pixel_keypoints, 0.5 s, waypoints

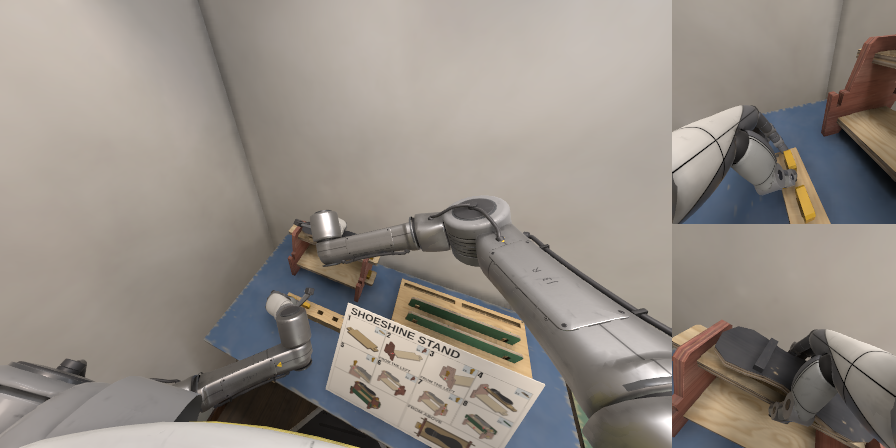R -24 62 819, -13 65 75, 42 -64 64, 52, tips 13 16 134, 25 84 136, 7 84 135, -11 85 131. L -159 264 786, 20 28 94, 92 29 -28, 15, tips 15 -28 134, 17 -72 135, 7 -47 79, -11 -43 70. Base. Camera 804, 0 -70 -71

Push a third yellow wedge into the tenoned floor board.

R497491499489532505496516494t498530493i499485497m500490497r500496500 L439613500456613503452609497t501487497i501513497m500500494r500500494
